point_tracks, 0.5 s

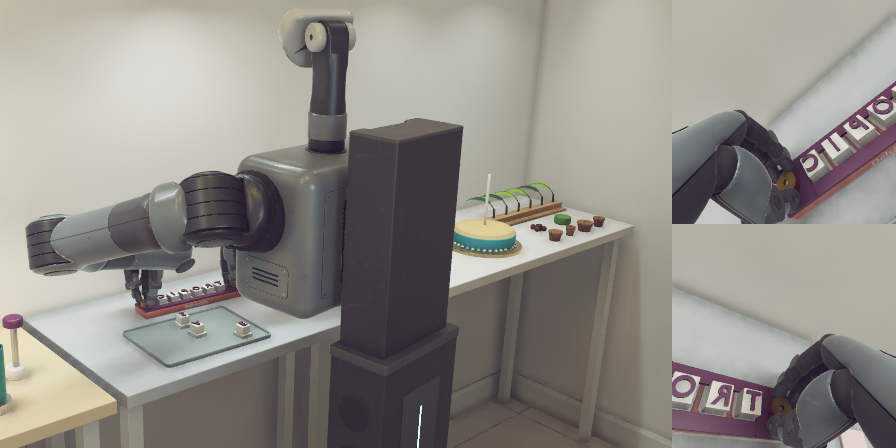R -245 130 2023, -4 96 29, -29 -29 91, 15, tips 15 31 123, 25 62 124, 6 63 124, -14 42 56. L -411 164 1887, -5 95 30, 61 27 -74, 15, tips 16 -33 122, 25 -65 125, 6 -64 124, -14 -42 56. Base. Camera 763, 4 -96 -29
0: (230.6, 229.5, 1.988)
1: (231.6, 281.1, 2.007)
2: (228.9, 275.9, 2.039)
3: (0.015, 0.031, 0.123)
4: (0.025, 0.062, 0.124)
5: (0.006, 0.063, 0.124)
6: (-0.014, 0.042, 0.056)
10: (145.9, 246.0, 1.851)
11: (150.2, 300.7, 1.874)
12: (142.9, 295.4, 1.900)
13: (0.016, -0.033, 0.122)
14: (0.025, -0.065, 0.125)
15: (0.006, -0.064, 0.124)
16: (-0.014, -0.042, 0.056)
base: (0.000, 0.000, 0.000)

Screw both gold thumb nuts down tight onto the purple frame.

0: (229.6, 229.4, 1.988)
1: (232.2, 280.9, 2.007)
2: (227.2, 275.8, 2.038)
3: (0.015, 0.030, 0.123)
4: (0.025, 0.064, 0.124)
5: (0.006, 0.064, 0.124)
6: (-0.013, 0.042, 0.056)
10: (145.3, 245.7, 1.851)
11: (149.6, 300.4, 1.873)
12: (142.3, 295.1, 1.899)
13: (0.015, -0.032, 0.122)
14: (0.025, -0.066, 0.125)
15: (0.006, -0.065, 0.124)
16: (-0.014, -0.043, 0.056)
